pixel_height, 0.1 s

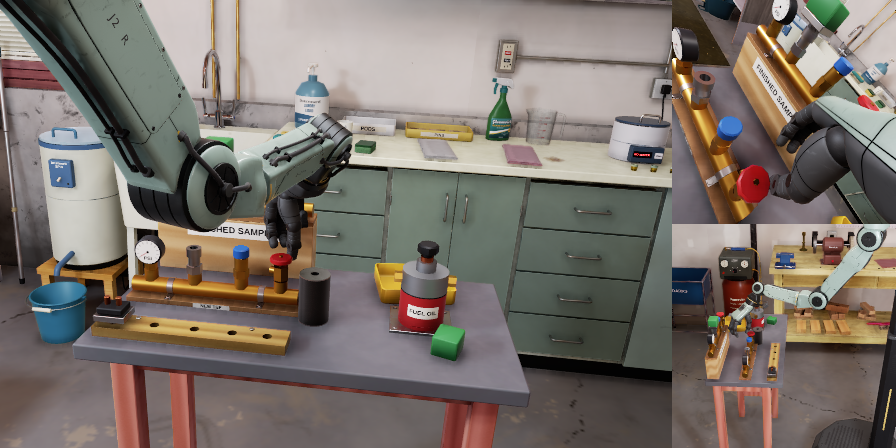R -78 421 1034, 0 100 1, -42 -1 91, 44, tips 17 27 148, 30 90 150, 8 90 150, -13 48 80. Base. Camera 530, 2 34 94, 100 -5 0

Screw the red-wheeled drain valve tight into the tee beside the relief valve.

R278244108499501500504t511495501i500500500m500500500r500500500 B500500500
